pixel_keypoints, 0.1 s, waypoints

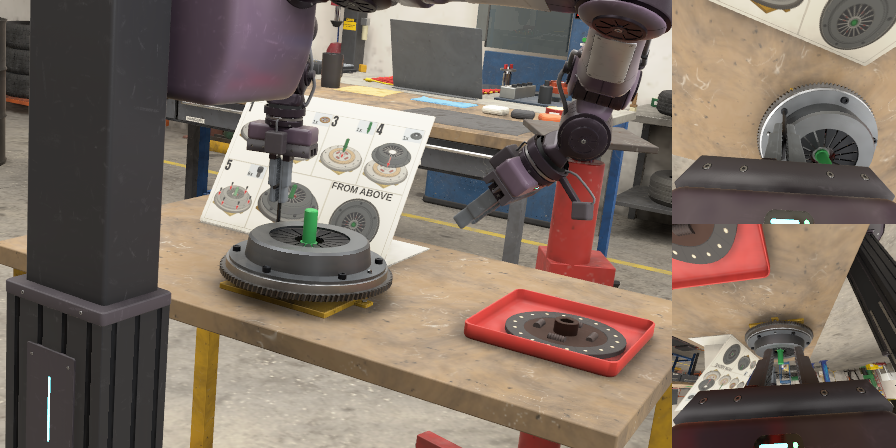R 190 -11 1377, -65 54 53, -54 16 -82, 30. L -97 -50 1650, -8 96 25, 95 15 -27, 5. Base. Camera 1296, 9 -97 -24

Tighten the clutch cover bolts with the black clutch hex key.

R696415500639483500624491500 L447351500447457500436453499 B500500500
